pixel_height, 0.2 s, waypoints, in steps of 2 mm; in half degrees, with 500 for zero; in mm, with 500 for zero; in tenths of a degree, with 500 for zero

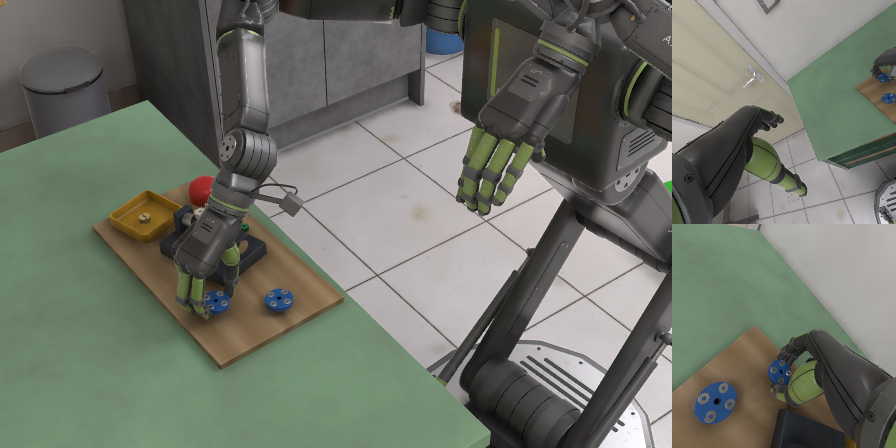R -209 987 1038, -1 100 0, -66 -1 -75, 35, tips 15 21 124, 23 72 125, 6 71 125, -10 40 63, -21 39 57. L 167 663 892, 0 100 0, 76 0 65, 96, tips 15 12 123, 21 -106 124, 4 -106 125, -13 -107 122, -28 -104 102. Base. Camera 1847, -2 63 77, 100 3 0

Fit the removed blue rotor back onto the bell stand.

R212283443500502500485t501511498i500493499m500493499r500500498l501501499 L502173592 B500500500
